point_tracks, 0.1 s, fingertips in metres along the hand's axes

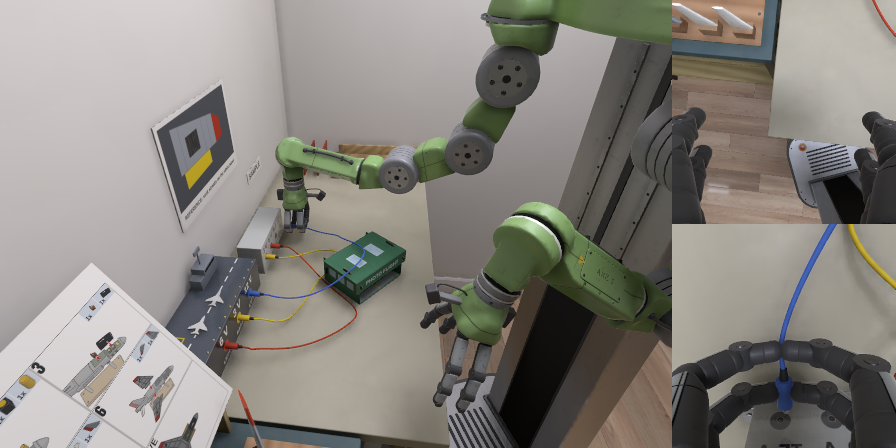R -115 15 1209, 3 83 56, -14 56 -82, 0, tips 19 -8 131, 18 5 132, -18 11 130, -18 -12 130. L 173 219 635, -32 79 52, 6 -53 85, 126, tips 18 74 147, 18 -74 147, -18 -74 147, -18 74 147. Base. Camera 732, -3 -82 -57
0: (294.2, 194.0, 1.142)
1: (298.5, 225.9, 1.218)
2: (297.1, 229.6, 1.201)
3 thumb: (0.019, -0.008, 0.131)
4 index: (0.018, 0.005, 0.132)
5 middle: (-0.018, 0.011, 0.130)
6 ring: (-0.018, -0.012, 0.130)
10: (479.6, 307.6, 0.573)
11: (434.5, 324.5, 0.697)
12: (450.3, 399.1, 0.573)
13 thumb: (0.018, 0.074, 0.147)
14 index: (0.018, -0.074, 0.147)
15 middle: (-0.018, -0.074, 0.147)
16 ring: (-0.018, 0.074, 0.147)
base: (0.000, 0.000, 0.000)

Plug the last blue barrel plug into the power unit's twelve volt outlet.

0: (294.6, 196.1, 1.148)
1: (298.6, 227.5, 1.225)
2: (297.2, 231.2, 1.208)
3 thumb: (0.019, 0.010, 0.117)
4 index: (0.018, -0.022, 0.109)
5 middle: (-0.018, -0.012, 0.112)
6 ring: (-0.018, 0.012, 0.112)
10: (480.1, 308.0, 0.573)
11: (434.9, 324.8, 0.696)
12: (450.8, 399.6, 0.573)
